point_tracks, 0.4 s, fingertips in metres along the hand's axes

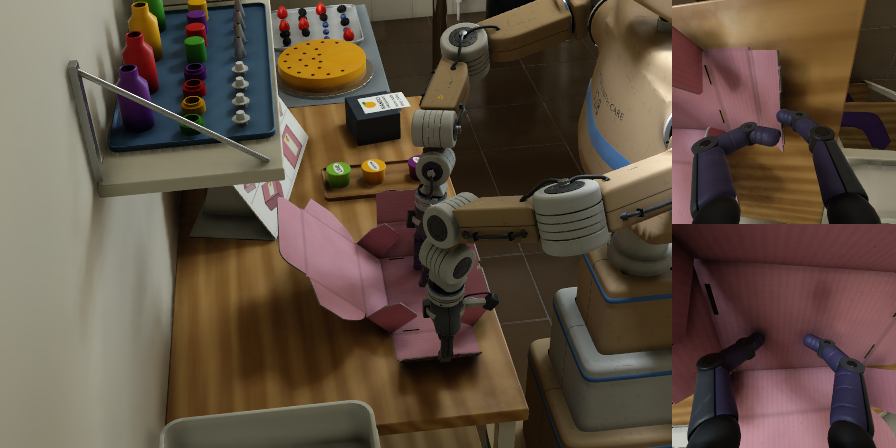R 167 95 1921, -8 87 48, 9 48 -87, 44, tips 0 -31 146, 0 30 147. L 185 221 1671, 5 72 69, 8 68 -73, 0, tips 0 -1 145, 0 -12 108. Base. Camera 1237, -6 -81 -59
0: (427.0, 217.6, 1.864)
1: (416.7, 262.4, 1.949)
2: (422.1, 279.5, 1.893)
3 thumb: (0.000, -0.031, 0.146)
4 index: (0.000, 0.030, 0.147)
10: (444.1, 304.9, 1.589)
11: (443.1, 355.9, 1.664)
12: (441.2, 346.8, 1.679)
13 thumb: (0.000, -0.001, 0.145)
14 index: (0.000, -0.012, 0.108)
base: (0.000, 0.000, 0.000)

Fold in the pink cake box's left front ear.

0: (427.1, 220.6, 1.871)
1: (417.1, 265.3, 1.957)
2: (423.0, 283.4, 1.895)
3 thumb: (0.000, -0.037, 0.148)
4 index: (0.000, 0.031, 0.147)
10: (442.8, 299.9, 1.597)
11: (442.3, 352.6, 1.669)
12: (440.5, 343.8, 1.684)
13 thumb: (0.000, -0.007, 0.143)
